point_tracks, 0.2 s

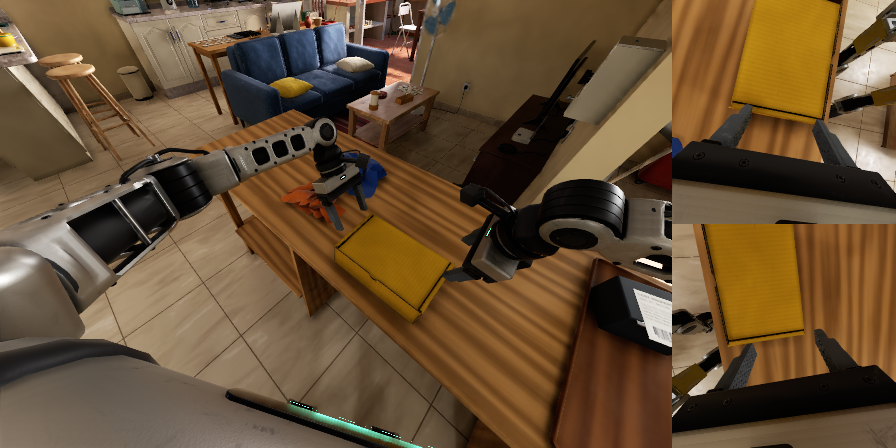R 242 65 437, -9 36 93, 60 -72 34, 80. L 39 -22 572, 36 82 44, -69 55 -47, 84. Base. Head 14 50. Camera 1348, 0 -64 -76
0: (509.7, 238.3, 0.325)
1: (448.4, 277.2, 0.420)
2: (469.6, 237.3, 0.454)
10: (333.2, 171.1, 0.519)
11: (336.4, 225.9, 0.548)
12: (363.1, 204.1, 0.596)
base: (0.000, 0.000, 0.000)
head: (0.242, 0.870)

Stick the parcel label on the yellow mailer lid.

0: (562.3, 247.9, 0.314)
1: (487.3, 285.1, 0.410)
2: (505.2, 242.7, 0.443)
10: (333.2, 171.2, 0.519)
11: (336.4, 226.0, 0.548)
12: (363.1, 204.2, 0.596)
head: (0.240, 0.869)
